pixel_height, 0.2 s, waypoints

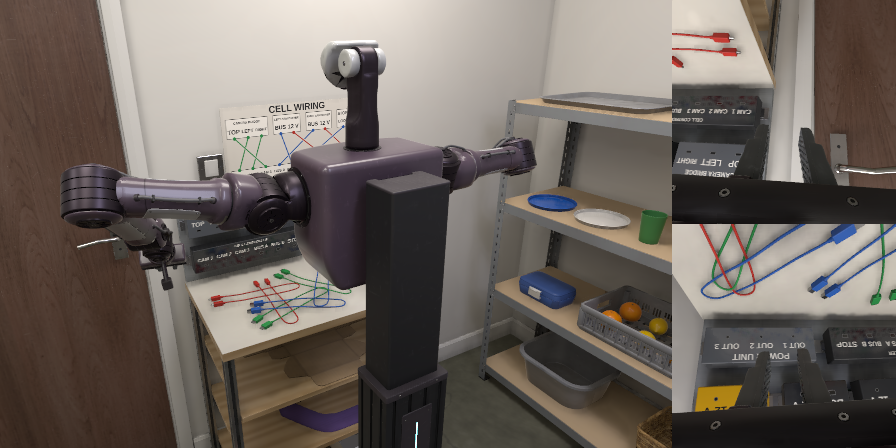R 95 601 1532, -46 68 57, -78 0 -62, 25. L -480 581 1191, -23 64 73, -96 0 -29, 29. Base. Camera 792, -1 36 93, 100 2 0

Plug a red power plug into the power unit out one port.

R352229178496503498500 L166265211500500500500 B500500500
